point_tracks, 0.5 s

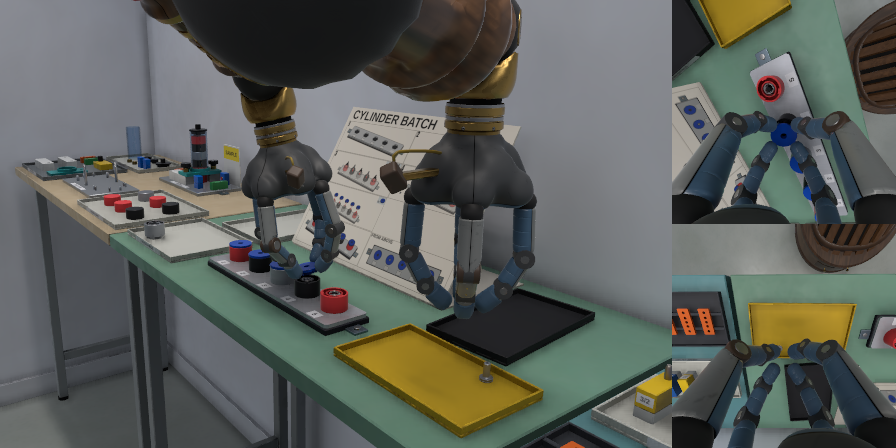R 140 78 704, -1 97 26, 16 -26 95, 23, tips 0 -21 179, 21 0 178, 0 21 178, -21 0 179. L -46 55 958, 20 95 24, -52 31 -80, 36, tips 0 28 179, 28 0 179, 0 -28 179, -27 0 178. Base. Camera 371, 1 -97 -26
0: (468.9, 187.4, 0.673)
1: (463.0, 301.2, 0.684)
2: (461.6, 287.2, 0.724)
3: (0.000, -0.021, 0.179)
4: (0.021, 0.000, 0.178)
5: (0.000, 0.021, 0.178)
6: (-0.021, 0.000, 0.179)
10: (286.5, 182.3, 0.929)
11: (293.6, 266.2, 0.936)
12: (314.2, 253.0, 0.980)
13: (0.000, 0.028, 0.179)
14: (0.028, 0.000, 0.179)
15: (0.000, -0.028, 0.179)
16: (-0.027, 0.000, 0.178)
base: (0.000, 0.000, 0.000)

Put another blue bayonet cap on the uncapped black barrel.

0: (469.2, 187.7, 0.673)
1: (463.2, 301.4, 0.684)
2: (461.8, 287.4, 0.725)
10: (286.3, 186.3, 0.930)
11: (297.1, 268.2, 0.942)
12: (311.8, 258.4, 0.975)
13: (0.000, 0.024, 0.177)
14: (0.024, 0.000, 0.177)
15: (0.000, -0.023, 0.177)
16: (-0.024, 0.000, 0.177)
